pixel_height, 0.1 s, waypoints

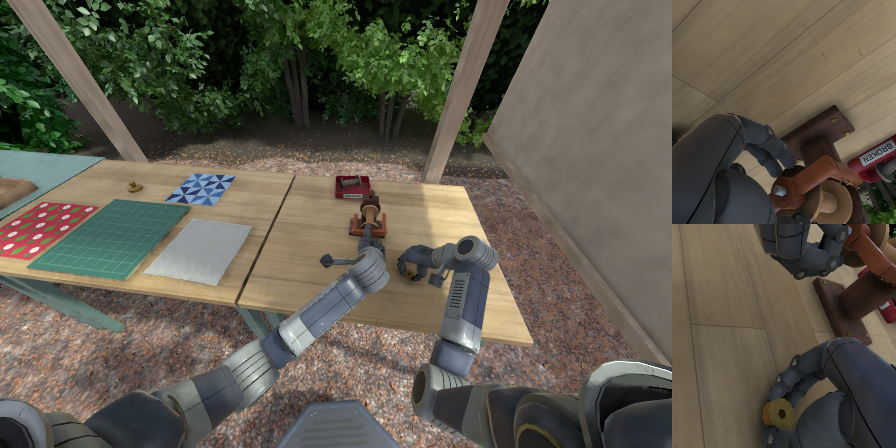R 232 621 388, 0 100 1, -67 -1 74, 20, tips 15 29 124, 24 63 125, 7 64 126, -10 42 56, -22 42 51. L 99 513 465, 17 -3 99, -10 -99 -1, 40, tips 15 -19 125, 23 -74 125, 6 -74 125, -10 -41 64, -22 -39 58. Base. Camera 637, 0 71 70, 100 0 0

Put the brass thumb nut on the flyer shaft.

R409270035501499500486t501521493i498491497m500489496r499501500l500500500 L366239125500500500499t499501500i500501500m500499500r500501502l500500501 B500499500
